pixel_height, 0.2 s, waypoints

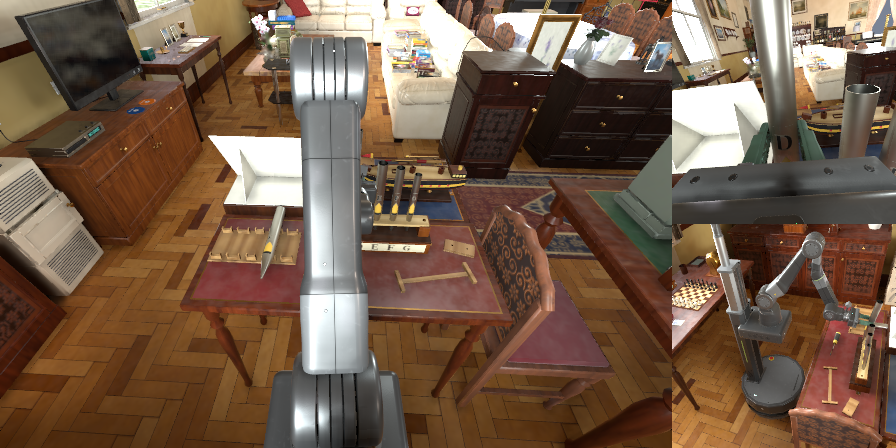R 52 515 761, 0 13 99, 100 5 0, 33. Base. Head 0 43. Camera 796, 0 68 73, 100 0 0

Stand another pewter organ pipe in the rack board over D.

R361172290513506495467 B500500500
